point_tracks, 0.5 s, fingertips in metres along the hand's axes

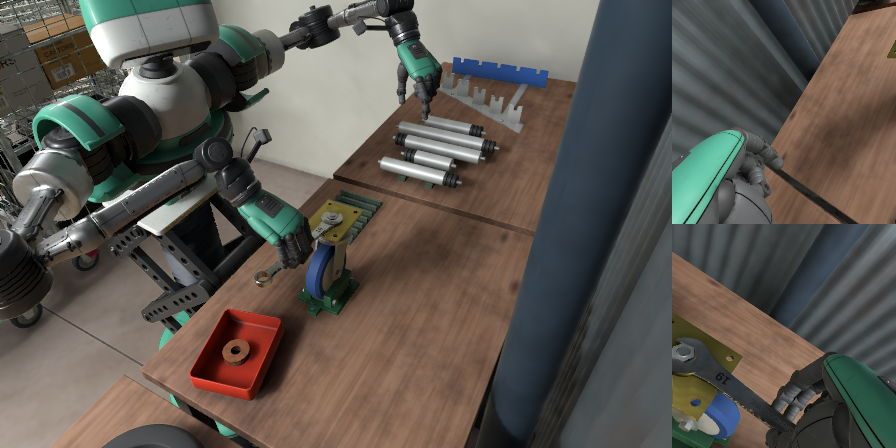R -75 48 861, 12 70 70, 86 28 -42, 14, tips 15 32 125, 22 61 126, 4 60 126, -13 57 122, -28 57 109. L 174 -264 1082, 5 76 65, -49 -55 68, 48, tips 15 -4 123, 15 -90 124, 6 -44 74, -10 -40 66, -22 -39 59. Base. Camera 772, -6 -76 -64
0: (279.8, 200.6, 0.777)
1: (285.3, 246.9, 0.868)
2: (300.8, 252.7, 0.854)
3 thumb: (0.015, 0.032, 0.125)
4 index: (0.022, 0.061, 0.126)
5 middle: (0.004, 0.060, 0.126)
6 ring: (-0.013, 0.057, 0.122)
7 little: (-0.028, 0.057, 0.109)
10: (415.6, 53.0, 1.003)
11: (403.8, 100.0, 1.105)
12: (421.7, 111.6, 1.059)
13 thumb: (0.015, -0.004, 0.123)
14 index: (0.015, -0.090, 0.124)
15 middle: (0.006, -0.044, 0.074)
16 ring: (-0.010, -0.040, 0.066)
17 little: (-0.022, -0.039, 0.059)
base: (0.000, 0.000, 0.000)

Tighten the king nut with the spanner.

0: (262.3, 188.7, 0.807)
1: (275.3, 236.3, 0.894)
2: (281.2, 241.6, 0.881)
3 thumb: (0.015, 0.052, 0.118)
4 index: (0.021, 0.047, 0.121)
5 middle: (0.004, 0.055, 0.123)
6 ring: (-0.012, 0.053, 0.120)
10: (415.6, 53.0, 1.004)
11: (403.8, 100.0, 1.105)
12: (421.6, 111.5, 1.059)
14 index: (0.015, -0.089, 0.124)
17 little: (-0.022, -0.040, 0.059)
